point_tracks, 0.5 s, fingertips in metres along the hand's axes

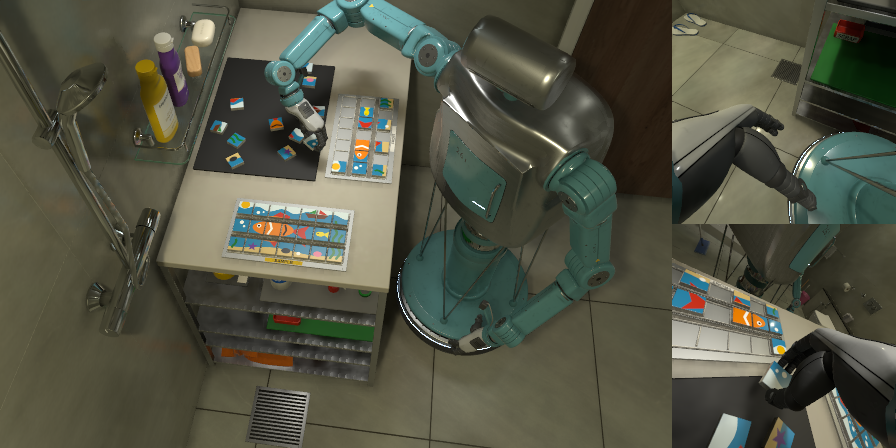R -66 -241 1767, 0 54 84, 70 60 -39, 36, tips 15 21 124, 21 72 125, 4 72 125. L 393 324 1868, 5 -15 99, 69 -71 -14, 96, tips 15 12 123, 21 -106 124, 4 -106 125. Base. Camera 2219, 0 -54 -84
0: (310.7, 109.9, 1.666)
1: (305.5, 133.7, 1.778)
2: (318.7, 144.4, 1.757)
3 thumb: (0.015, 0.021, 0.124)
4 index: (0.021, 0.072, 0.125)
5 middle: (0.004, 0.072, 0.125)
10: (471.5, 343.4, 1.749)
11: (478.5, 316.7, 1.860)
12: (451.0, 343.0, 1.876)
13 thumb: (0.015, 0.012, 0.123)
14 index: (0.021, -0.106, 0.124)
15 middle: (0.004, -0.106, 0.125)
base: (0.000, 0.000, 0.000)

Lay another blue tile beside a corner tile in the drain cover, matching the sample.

0: (329.4, 112.8, 1.661)
1: (323.3, 139.5, 1.766)
2: (336.4, 143.8, 1.758)
3 thumb: (0.016, 0.031, 0.123)
4 index: (0.020, 0.065, 0.124)
5 middle: (0.004, 0.068, 0.124)
